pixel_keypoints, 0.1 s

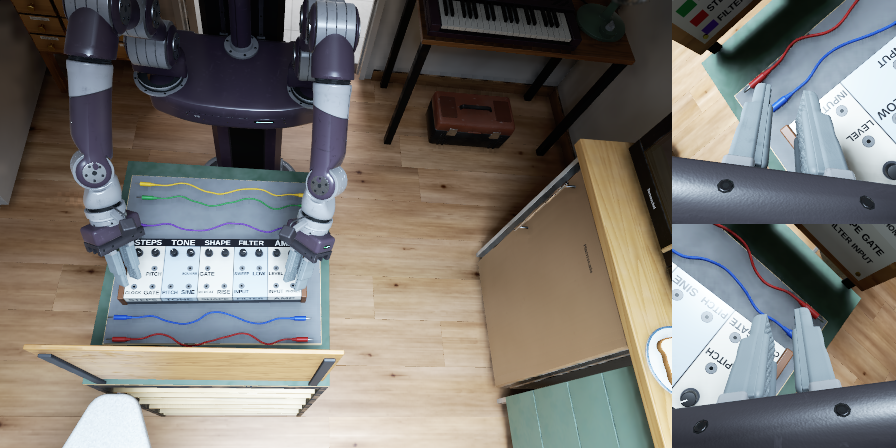R -408 102 954, 10 90 43, -55 41 -72, 18. L -84 115 1007, -30 87 39, -71 -47 52, 22. Base. Camera 1111, 14 -43 -89

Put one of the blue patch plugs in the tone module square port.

R281497511300574507284587503 L472511507454580507467596502
